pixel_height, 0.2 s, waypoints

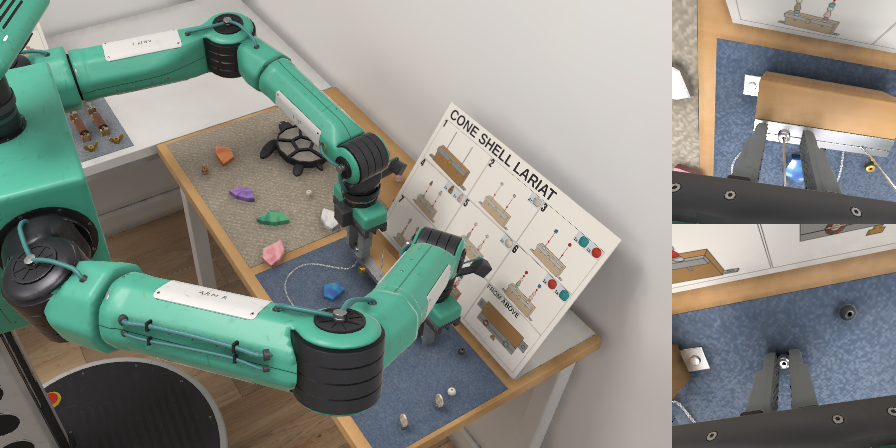R 165 1013 759, 0 100 0, 51 0 -86, 11. L 49 960 927, 0 100 0, 50 0 -86, 32. Base. Camera 1025, 1 70 72, 100 -1 0

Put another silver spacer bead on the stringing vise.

R424333012500500500489 L357244065500500500499 B500500500
